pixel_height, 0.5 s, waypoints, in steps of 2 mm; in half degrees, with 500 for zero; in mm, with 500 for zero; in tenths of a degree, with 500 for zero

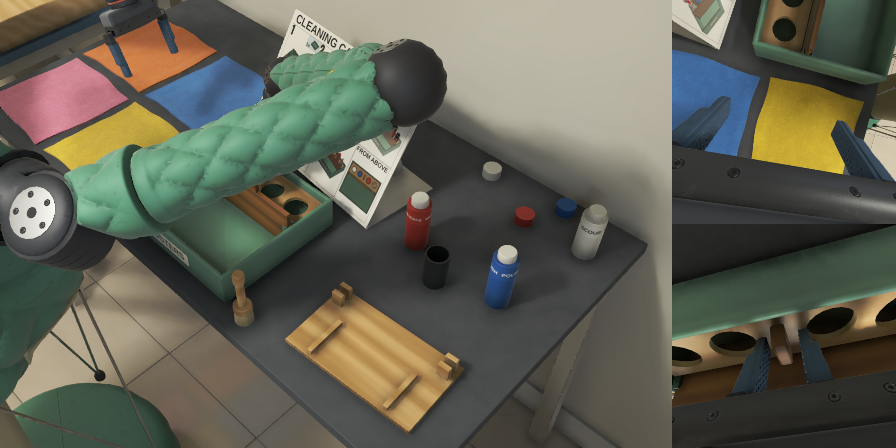R -170 1055 1155, -33 88 -34, 71 0 -70, 32. L -397 904 1343, 29 92 -28, -68 0 -73, 110. Base. Camera 1929, 0 72 69, 100 0 0

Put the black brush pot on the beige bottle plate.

R254150466507500494509 L149058512 B500500500
